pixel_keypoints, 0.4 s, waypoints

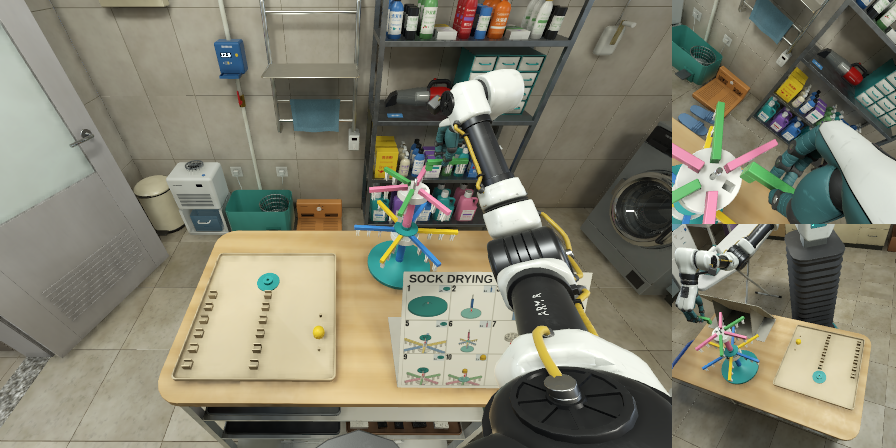R 271 -163 750, -1 75 66, -6 -66 75, 6, tips 14 35 124, 23 56 126, 5 56 125, -10 43 56, -22 42 51. Base. Head -30 42. Camera 790, 0 -74 -67

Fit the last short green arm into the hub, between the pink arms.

R613365550602433547600427539t503523491i498487494m500489494r500499500l501499501 B500500500
